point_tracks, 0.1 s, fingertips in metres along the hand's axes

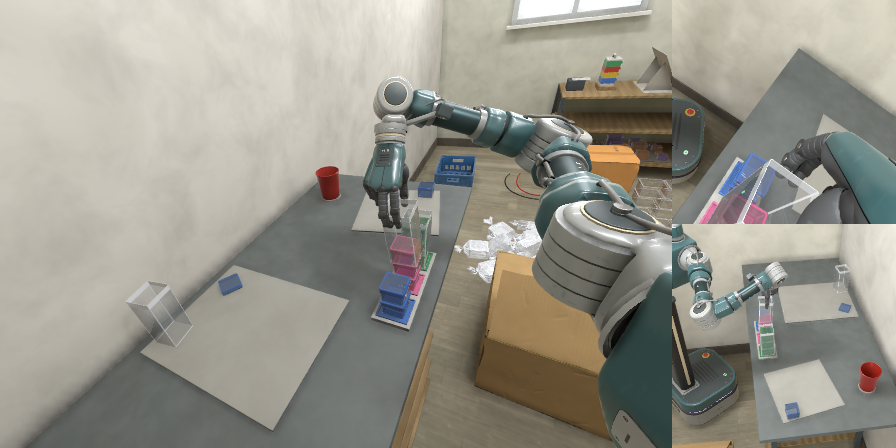R 132 -26 639, 27 77 58, -43 63 -64, 57, tips 16 11 124, 24 83 125, 6 83 125, -11 43 56, -22 42 51. Base. Camera 577, -13 -82 -56
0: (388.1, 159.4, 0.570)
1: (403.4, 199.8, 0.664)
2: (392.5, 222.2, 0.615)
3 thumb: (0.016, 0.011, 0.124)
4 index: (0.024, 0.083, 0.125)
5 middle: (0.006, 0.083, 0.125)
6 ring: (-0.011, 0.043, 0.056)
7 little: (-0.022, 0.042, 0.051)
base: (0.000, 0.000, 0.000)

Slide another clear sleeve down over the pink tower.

0: (390.8, 163.9, 0.576)
1: (404.6, 205.4, 0.665)
2: (396.0, 223.5, 0.625)
3 thumb: (0.017, 0.030, 0.122)
4 index: (0.023, 0.075, 0.125)
5 middle: (0.006, 0.073, 0.123)
7 little: (-0.021, 0.041, 0.052)
